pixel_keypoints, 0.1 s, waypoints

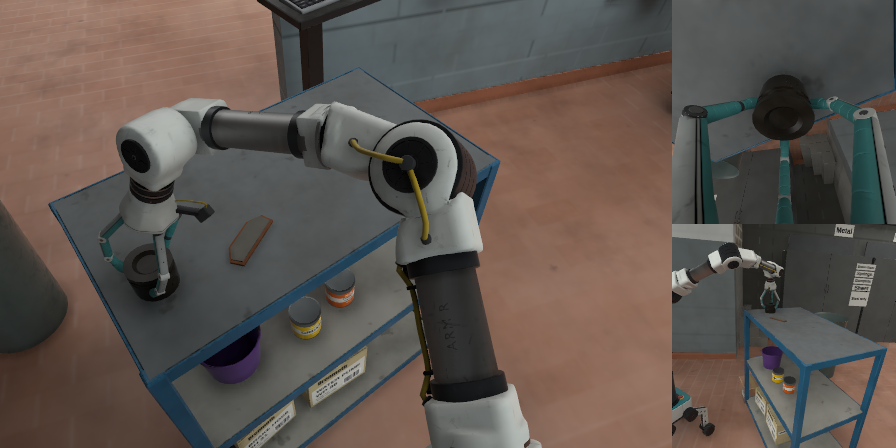R -336 79 841, -33 64 70, -39 58 -71, 73, tips 0 -48 198, 39 25 199, -28 18 199. Base. Camera 1774, 0 -65 -76

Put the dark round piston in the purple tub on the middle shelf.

R329493430338540433307586441t500536493i455468484m541475483 B500500500
